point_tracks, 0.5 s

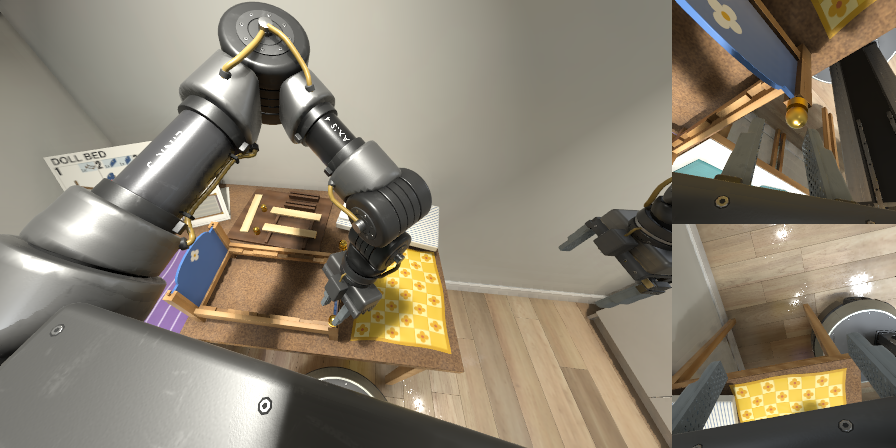R 486 93 436, 0 64 77, -8 77 -64, 110. L -7 178 466, -36 74 56, 53 66 -54, 36. Base. Camera 638, 0 -64 -77
0: (652.6, 233.7, 0.343)
1: (565.9, 243.4, 0.477)
2: (608.5, 304.3, 0.394)
10: (355.0, 272.9, 0.398)
11: (338.8, 320.7, 0.451)
12: (324.8, 297.4, 0.481)
base: (0.000, 0.000, 0.000)

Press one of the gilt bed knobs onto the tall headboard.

0: (652.1, 233.6, 0.343)
1: (565.6, 243.3, 0.477)
2: (608.2, 304.2, 0.394)
10: (314.9, 225.3, 0.454)
11: (313.9, 271.6, 0.514)
12: (296.1, 257.9, 0.534)
